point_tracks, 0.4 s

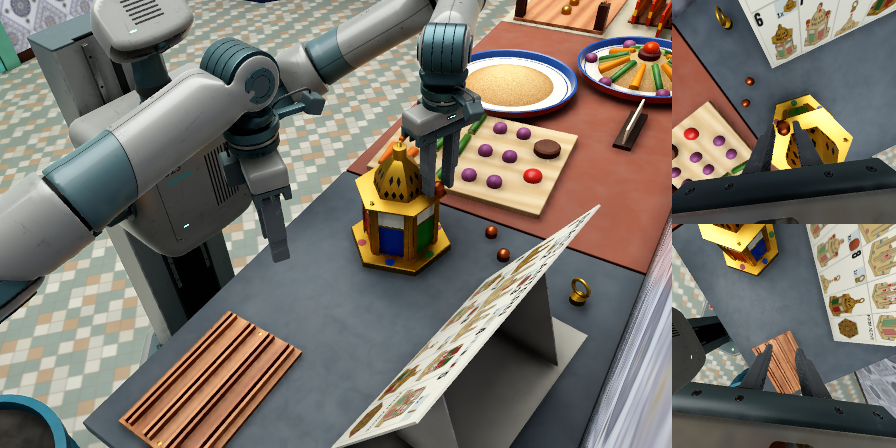R -87 24 810, 8 74 67, 35 61 -71, 42. L 183 -72 1017, 8 73 67, -84 41 -35, 33. Base. Camera 794, -8 -74 -67
0: (259.8, 172.8, 0.730)
1: (268.3, 226.2, 0.833)
2: (280.1, 253.8, 0.788)
10: (439.8, 126.2, 0.936)
11: (425.2, 188.8, 1.008)
12: (448.3, 177.5, 1.026)
base: (0.000, 0.000, 0.000)

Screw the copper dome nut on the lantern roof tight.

0: (259.9, 172.9, 0.730)
1: (268.3, 226.3, 0.833)
2: (280.1, 253.9, 0.788)
10: (440.7, 126.3, 0.937)
11: (438.0, 193.4, 0.996)
12: (436.4, 173.3, 1.039)
